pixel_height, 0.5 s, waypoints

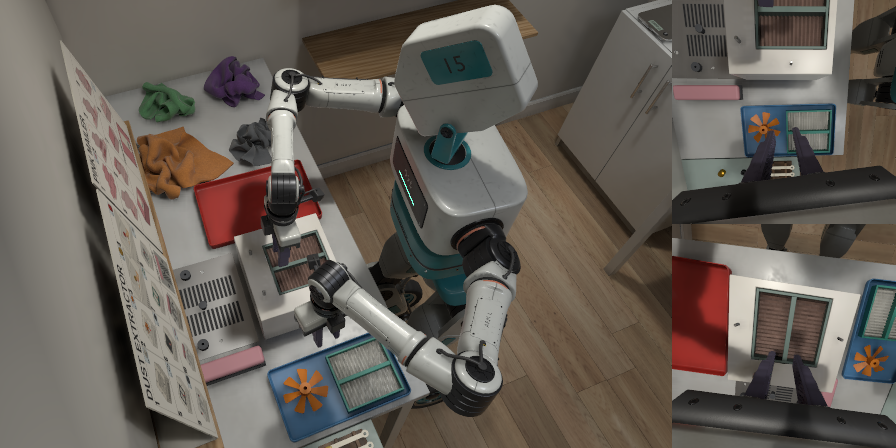R -98 1215 707, -7 100 -3, 35 0 -94, 33. L 15 1192 489, 0 100 0, 87 0 49, 32. Base. Camera 1386, 3 84 55, 100 -3 0

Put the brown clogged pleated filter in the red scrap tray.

R297253154503500491497 L332333193501610500500 B500500500
